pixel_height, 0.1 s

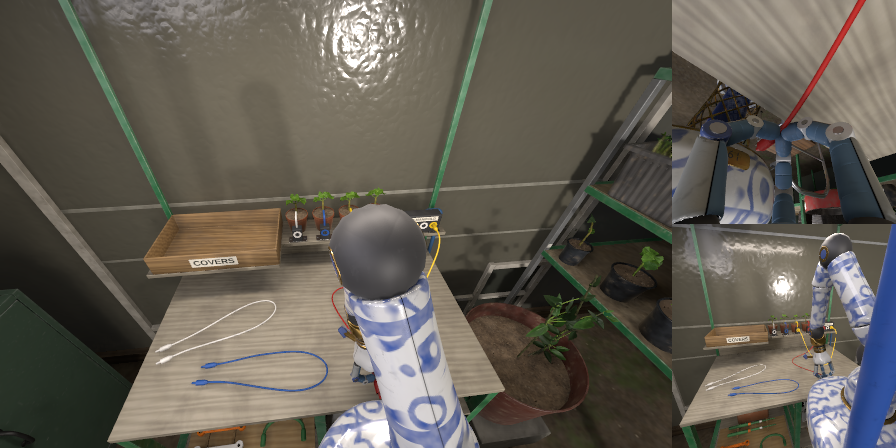R 106 724 282, 21 96 -17, 93 -14 33, 0, tips 0 -14 133, 6 2 134, -4 2 134. Base. Camera 795, 0 62 79, 100 0 0

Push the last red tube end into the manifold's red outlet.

R377374082500500500503t500512492i482491485m517491484 B500500500
